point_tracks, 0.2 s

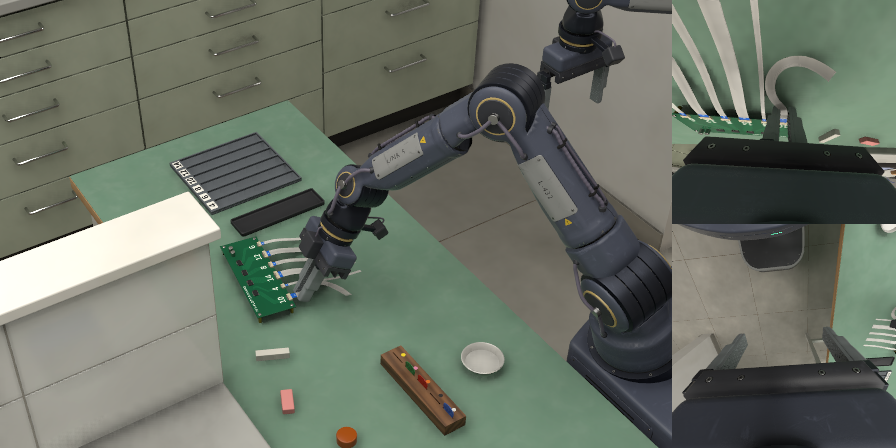R 392 -200 1884, 1 77 64, -85 35 -40, 110. L -56 115 1923, -44 79 42, 39 59 -71, 10. Camera 1347, -1 -77 -64
0: (577.5, 42.3, 1.807)
1: (597.4, 92.8, 1.910)
2: (538.3, 116.2, 1.858)
10: (333.2, 234.9, 1.873)
11: (305.7, 295.7, 1.913)
12: (299.2, 284.7, 1.934)

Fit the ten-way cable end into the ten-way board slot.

0: (577.5, 42.3, 1.807)
1: (597.3, 92.8, 1.910)
2: (538.2, 116.3, 1.858)
10: (330.4, 235.8, 1.871)
11: (302.4, 296.1, 1.912)
12: (296.5, 286.0, 1.931)
